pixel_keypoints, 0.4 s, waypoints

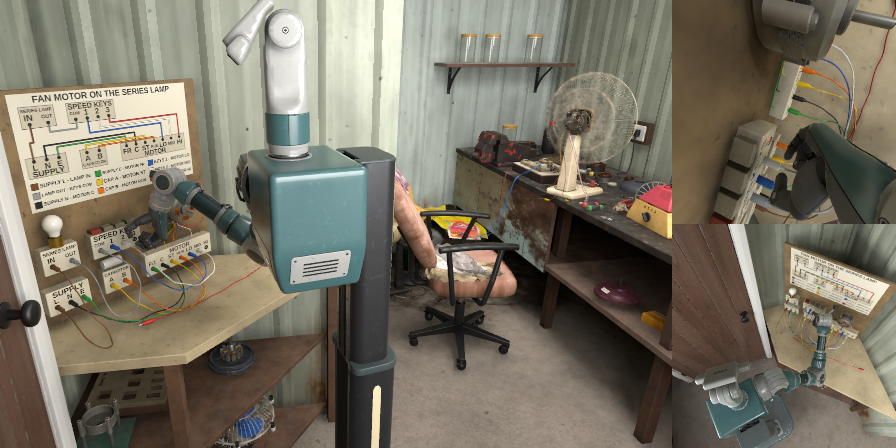R -589 53 1371, -79 59 -17, 31 62 72, 10, tips 17 29 107, 17 65 108, 6 43 74, -10 40 66, -21 39 59. Base. Camera 1520, 0 -94 -35

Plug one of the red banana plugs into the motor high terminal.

R362485494327519517333523514t500500500i500500500m500500500r500500500l500500499 B500500500
